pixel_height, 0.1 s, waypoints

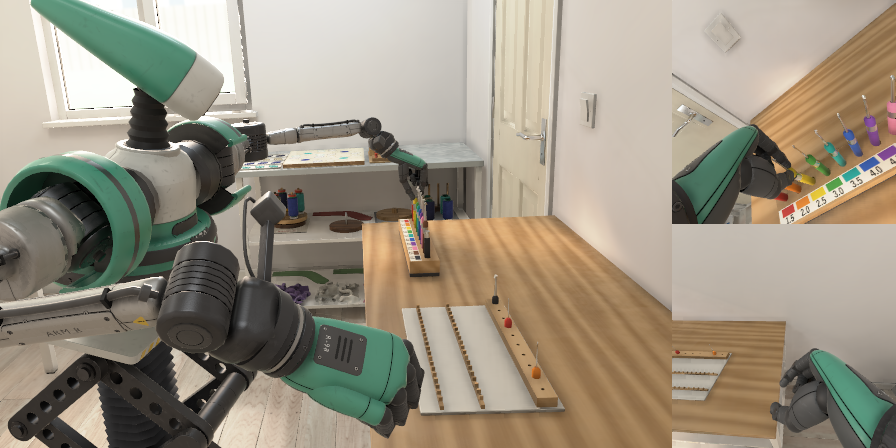R 26 312 498, 16 80 58, 96 0 -27, 13, tips 15 27 124, 15 67 126, 6 44 74, -10 41 66, -21 39 60. L 197 387 1579, 7 100 0, -100 7 2, 0, tips 15 -39 124, 16 -56 126, 6 -44 70, -10 -40 62, -21 -40 56. Base. Camera 522, -1 28 96, 100 5 0

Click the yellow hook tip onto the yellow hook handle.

R382389210499500501501t500500500i499500500m500500499r500500500l500500500 L414198123500500502501t502493498i502510496m500500500r500500500l500500500 B500500500
